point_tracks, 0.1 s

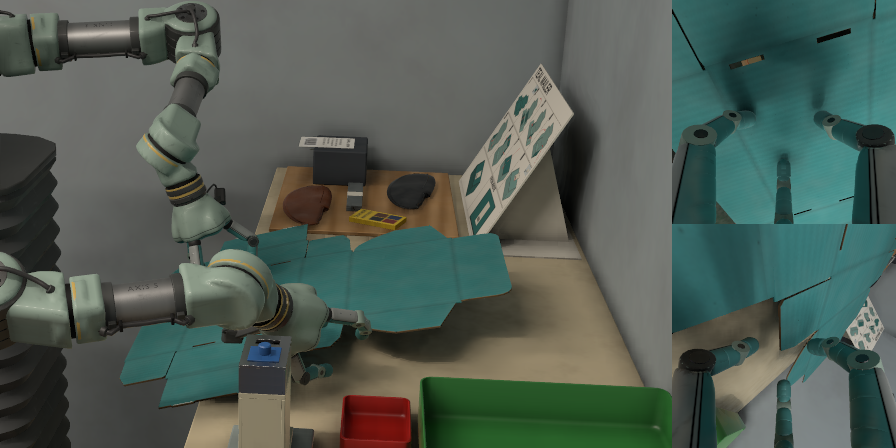R -1 156 1492, 50 33 80, 33 -93 18, 61, tips 0 -40 146, 33 19 146, -33 19 146. L -176 93 1766, 34 89 30, 92 -38 8, 75, tips 0 46 146, 39 -22 147, -39 -23 146. Base. Camera 707, 3 -94 -34
0: (286.1, 315.1, 1.397)
1: (323.9, 367.7, 1.485)
2: (344.2, 310.6, 1.500)
3: (0.000, -0.040, 0.146)
4: (0.033, 0.019, 0.146)
5: (-0.033, 0.019, 0.146)
10: (196.0, 214.2, 1.730)
11: (252.3, 269.9, 1.770)
12: (197.1, 293.0, 1.762)
13: (0.000, 0.046, 0.146)
14: (0.039, -0.022, 0.147)
15: (-0.039, -0.023, 0.146)
base: (0.000, 0.000, 0.000)

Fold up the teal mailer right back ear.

0: (286.6, 321.7, 1.402)
1: (323.7, 374.9, 1.491)
2: (345.0, 314.7, 1.506)
3: (0.000, -0.041, 0.147)
4: (0.035, 0.021, 0.147)
5: (-0.035, 0.021, 0.147)
10: (196.2, 214.8, 1.731)
11: (253.7, 269.9, 1.771)
12: (196.3, 294.1, 1.763)
13: (0.000, 0.046, 0.147)
14: (0.042, -0.026, 0.147)
15: (-0.039, -0.023, 0.147)
